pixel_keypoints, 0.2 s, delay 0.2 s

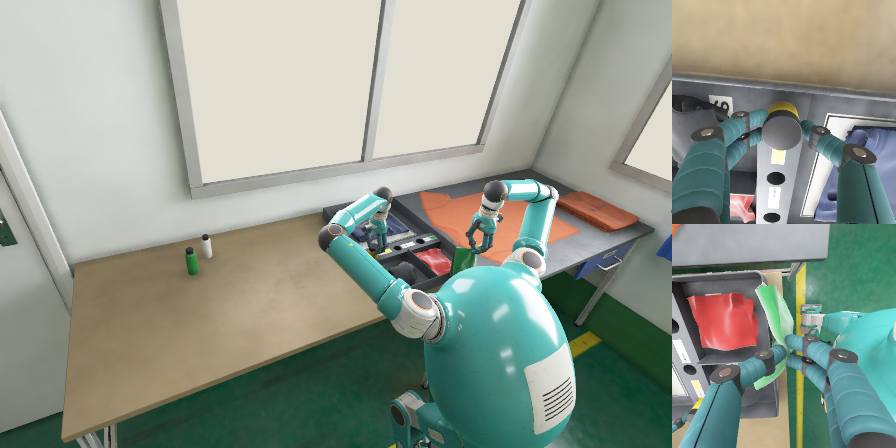R 503 89 1291, -7 83 55, 48 51 -71, 0, tips 0 -6 142, 12 9 145, -12 8 145. L 150 93 1425, -8 83 55, -52 -51 68, 34, tips 0 25 145, 12 -25 146, -12 -27 147. Base. Camera 1727, 8 -83 -55

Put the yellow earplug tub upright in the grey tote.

Rt500516491i500485493m500487494 L541499503533532500539540507t500488497i500509498m500510498 B500500500
